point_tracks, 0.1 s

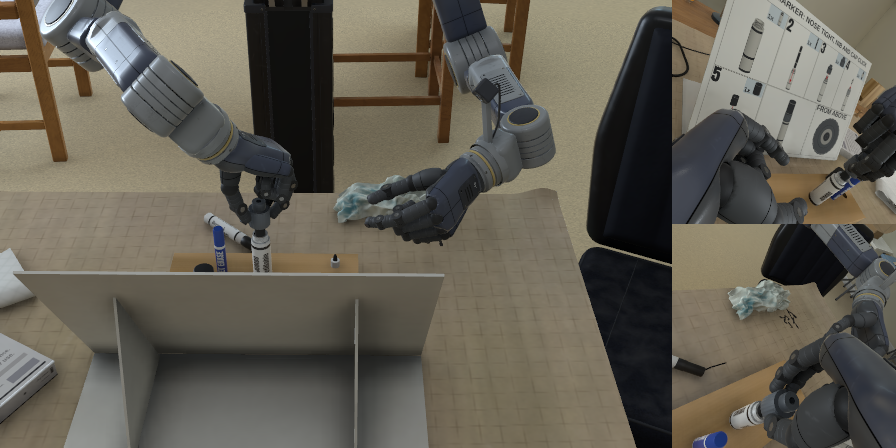R -101 -19 1141, 1 80 60, 83 -34 44, 19, tips 15 29 124, 24 62 125, 7 64 126, -10 43 56, -22 42 51. L 53 -19 1158, -95 21 25, 7 -60 79, 22, tips 15 -21 124, 15 -72 126, 6 -44 74, -10 -40 66, -21 -39 60. Base. Camera 1691, -1 -80 -60
0: (251.1, 128.3, 1.069)
1: (243.7, 213.6, 1.133)
2: (270.0, 203.6, 1.150)
3: (0.015, 0.029, 0.124)
4: (0.024, 0.062, 0.125)
5: (0.007, 0.064, 0.126)
6: (-0.010, 0.043, 0.056)
7: (-0.022, 0.042, 0.051)
10: (465.7, 188.6, 1.129)
11: (376.2, 199.3, 1.175)
12: (375.0, 218.1, 1.142)
13: (0.015, -0.021, 0.124)
14: (0.015, -0.072, 0.126)
15: (0.006, -0.044, 0.074)
16: (-0.010, -0.040, 0.066)
17: (-0.021, -0.039, 0.060)
base: (0.000, 0.000, 0.000)

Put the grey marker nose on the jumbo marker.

0: (250.6, 128.4, 1.069)
1: (248.4, 211.8, 1.136)
2: (264.4, 205.7, 1.147)
3: (0.016, 0.043, 0.120)
4: (0.022, 0.056, 0.123)
5: (0.006, 0.055, 0.122)
6: (-0.011, 0.043, 0.056)
7: (-0.021, 0.041, 0.051)
10: (428.5, 199.0, 1.131)
11: (339.8, 211.4, 1.173)
12: (338.9, 230.7, 1.140)
15: (0.006, -0.044, 0.075)
16: (-0.010, -0.040, 0.065)
